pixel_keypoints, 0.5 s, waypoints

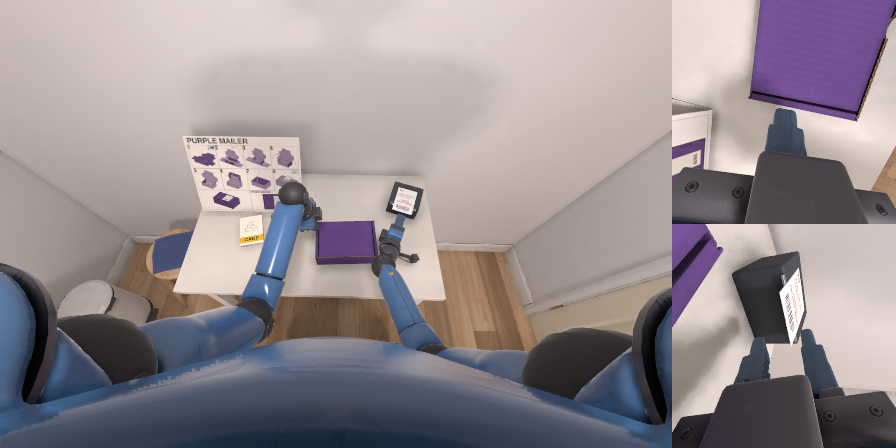R 234 -7 944, 39 -62 68, 10 -70 -70, 35. L -74 7 878, 17 37 91, 2 93 -38, 0. Base. Camera 1699, 0 -50 -86

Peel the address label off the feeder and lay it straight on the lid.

R556524521561499520564484520 L468480500477508498478495502 B500500500
